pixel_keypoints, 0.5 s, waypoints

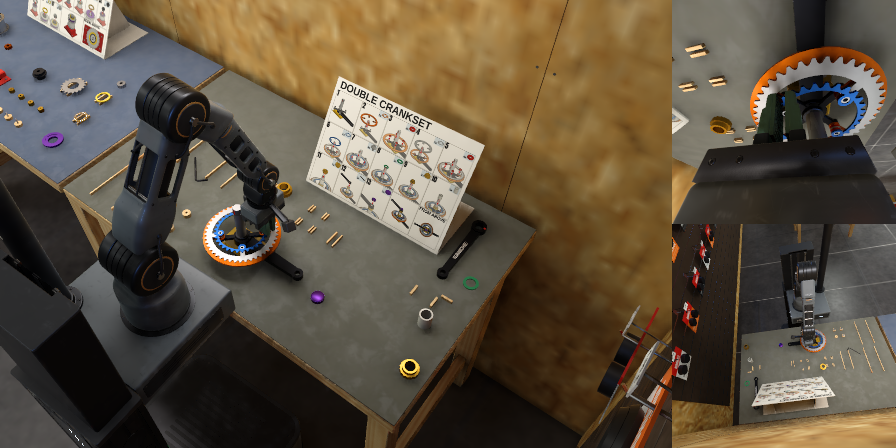R -172 5 1536, 0 62 78, -61 62 -49, 8. Base. Camera 1273, 0 -63 -78

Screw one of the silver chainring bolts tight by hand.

R424454499432499498426506501 B500500500
